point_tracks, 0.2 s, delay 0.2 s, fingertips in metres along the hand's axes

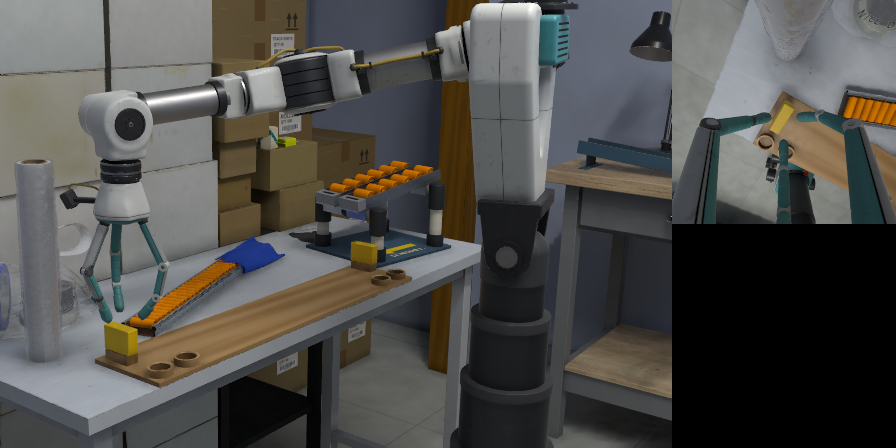R -326 133 1396, -4 97 23, 59 -16 79, 46, tips 0 -29 199, 25 14 199, -26 14 199. Base. Camera 1307, 2 -97 -24
0: (121.1, 233.6, 1.369)
1: (105.5, 314.7, 1.371)
2: (138.8, 304.6, 1.422)
3 thumb: (0.000, -0.029, 0.199)
4 index: (0.025, 0.014, 0.199)
5 middle: (-0.026, 0.014, 0.199)
base: (0.000, 0.000, 0.000)

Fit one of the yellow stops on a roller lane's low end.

0: (121.8, 245.5, 1.375)
1: (106.4, 326.2, 1.377)
2: (139.5, 315.4, 1.429)
3 thumb: (0.000, -0.030, 0.200)
4 index: (0.025, 0.015, 0.199)
5 middle: (-0.026, 0.015, 0.199)
